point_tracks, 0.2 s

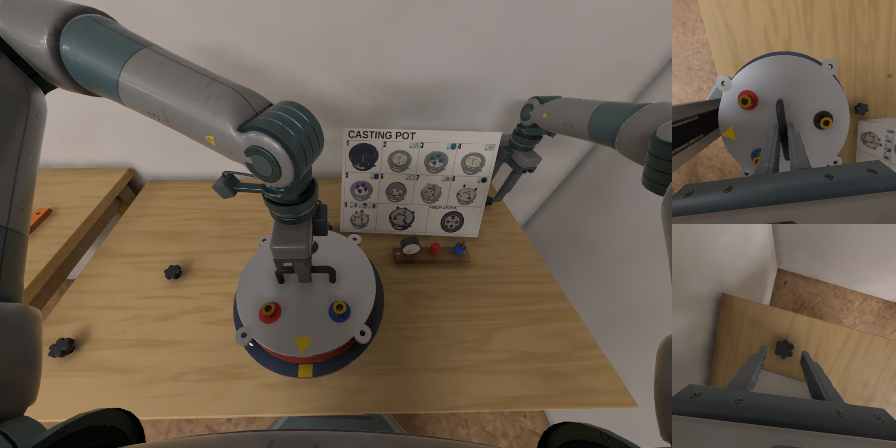R 510 -109 805, 0 65 76, 13 75 -65, 62. L -57 87 454, 0 66 76, -2 -75 66, 14. Base. Camera 603, 0 -65 -76
0: (510.7, 158.5, 0.714)
1: (484.3, 181.6, 0.832)
2: (498.0, 198.4, 0.779)
10: (296.7, 228.6, 0.364)
11: (304.8, 262.3, 0.465)
12: (303.6, 278.3, 0.443)
base: (0.000, 0.000, 0.000)

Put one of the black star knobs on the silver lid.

0: (509.9, 160.1, 0.717)
1: (483.8, 182.9, 0.835)
2: (497.4, 199.7, 0.782)
10: (297.0, 228.4, 0.363)
11: (304.8, 265.3, 0.460)
12: (304.1, 274.9, 0.447)
